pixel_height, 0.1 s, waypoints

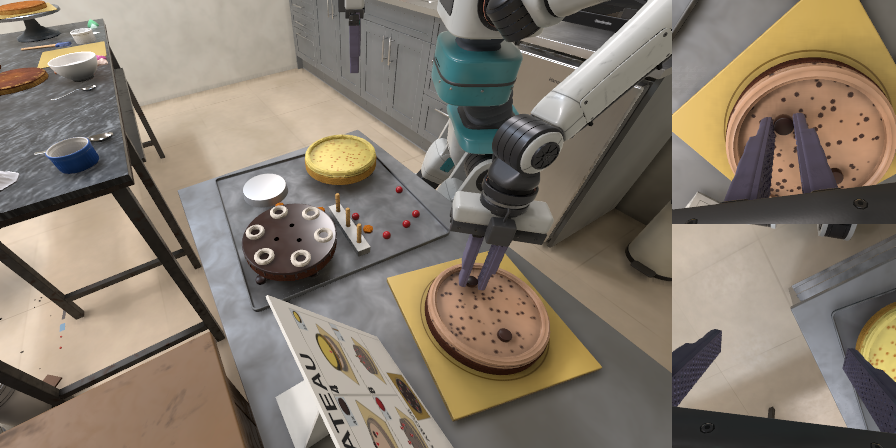R 43 327 1000, 0 100 0, -8 0 -100, 128. L 223 483 327, -3 99 -11, 97 0 -26, 21. Base. Camera 545, -3 71 70, 100 5 0

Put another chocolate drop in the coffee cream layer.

R355059218 L471281053500500499514 B500500500
